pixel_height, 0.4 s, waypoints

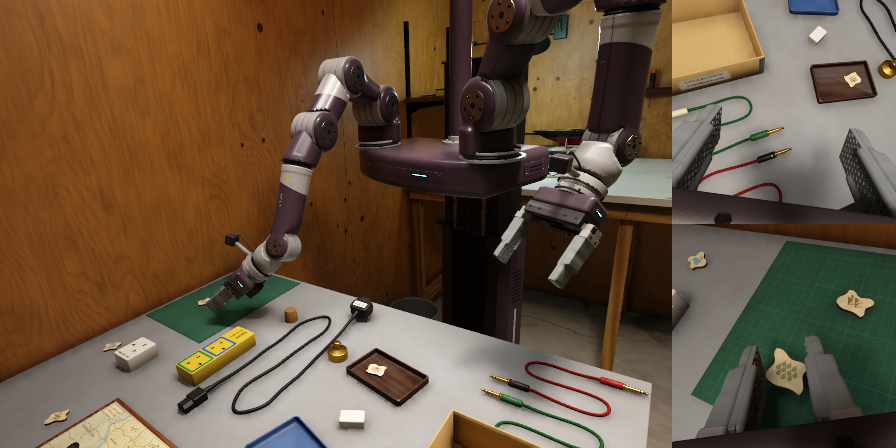R -326 453 876, -81 58 9, 13 2 99, 34. L 273 278 576, -63 73 -27, -41 -1 91, 94. Base. Camera 504, -3 31 95, 100 9 0

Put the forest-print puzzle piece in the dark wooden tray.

R241296079501469500497 L529263226500500500500 B500501501
